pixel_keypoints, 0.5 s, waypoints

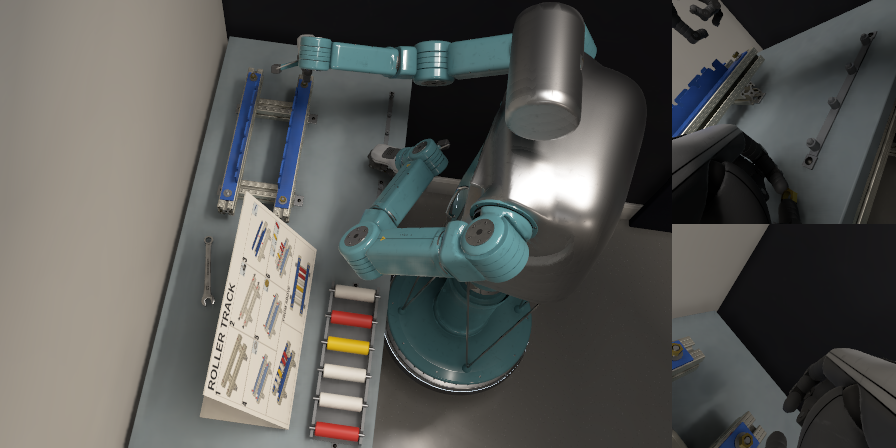R -74 -378 1760, -4 42 91, -4 -91 41, 12, tips 17 27 107, 17 66 108, 6 43 74. L 120 -130 1806, -4 42 91, 82 53 -21, 1, tips 18 -34 106, 19 -58 108, 6 -44 68. Base. Camera 2365, 4 -42 -91

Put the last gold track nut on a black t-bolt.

R469221500469275501469262499t500500500i500500500m500501500 L515381460514420463509417461t500494498i500506497m500500495 B500500500
